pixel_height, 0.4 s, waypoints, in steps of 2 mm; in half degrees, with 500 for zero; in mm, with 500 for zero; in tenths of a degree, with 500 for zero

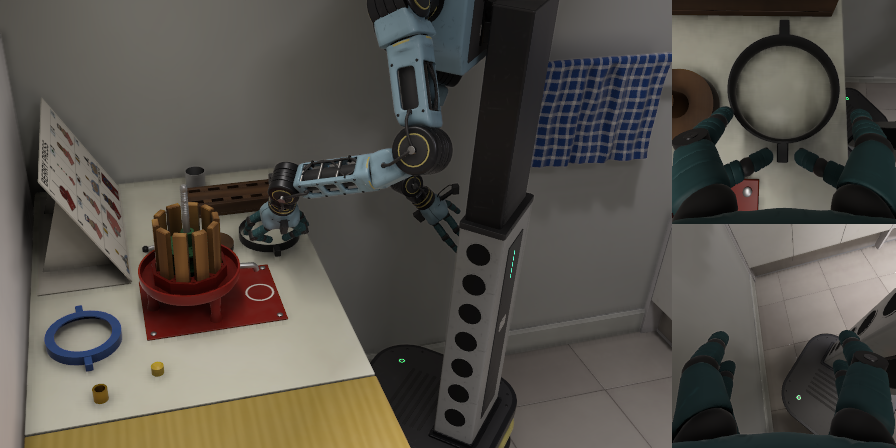R 358 1157 1884, 68 72 16, 10 13 -99, 112, tips 19 -66 131, 19 66 131, -19 66 131, -19 -66 131. L -108 1000 1584, -14 87 48, 96 0 28, 112, tips 19 76 127, 19 -61 131, -19 -18 109, -19 18 109. Base. Camera 1857, 2 52 85, 100 -3 0

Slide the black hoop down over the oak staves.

R455228350r500500500 L274239422500500500500t500500500i500489497m500500500r500500500 B500500500
